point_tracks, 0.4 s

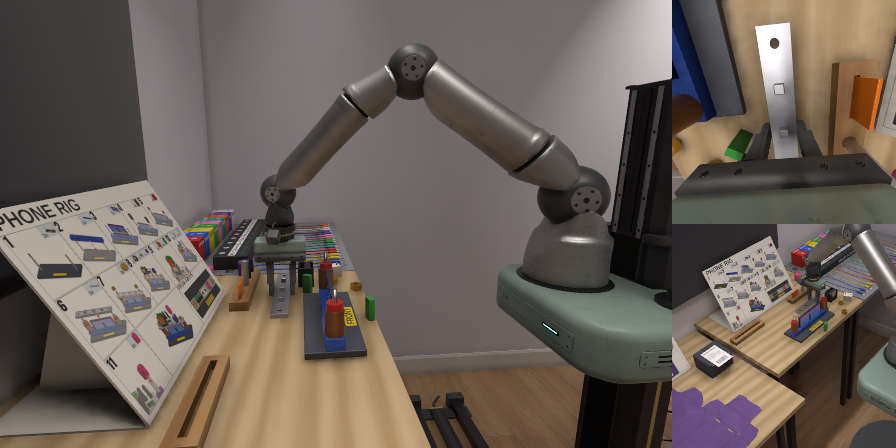R -123 150 851, 1 98 20, -100 3 -8, 35. Base. Camera 1129, -1 -98 -20
0: (279.2, 237.4, 0.826)
1: (293.5, 287.9, 0.853)
2: (269.1, 288.9, 0.848)
base: (0.000, 0.000, 0.000)

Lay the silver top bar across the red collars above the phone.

0: (279.4, 222.4, 0.816)
1: (286.0, 274.3, 0.841)
2: (276.9, 274.6, 0.840)
